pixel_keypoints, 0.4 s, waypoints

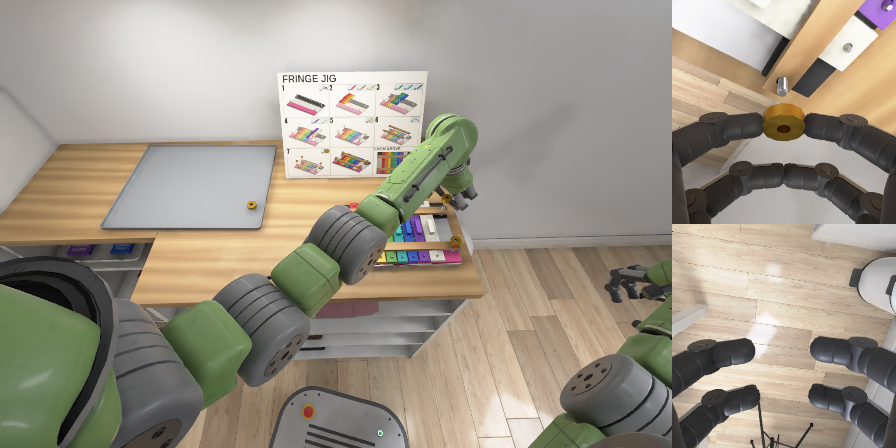R 563 166 546, 0 60 80, -20 -79 58, 34, tips 18 -25 130, 18 24 130, -18 24 130, -18 -25 131. L 313 -78 771, 36 36 86, -53 -68 51, 22, tips 19 18 131, 18 -20 131, -18 -6 128, -18 6 127. Base. Camera 657, 0 -59 -81

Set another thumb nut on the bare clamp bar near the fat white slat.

R852588500802647503782611497t500501500i500500500m500500500r500500500 L610433531608460521615470532t499493496i499512495m500504498r500496498 B500500500
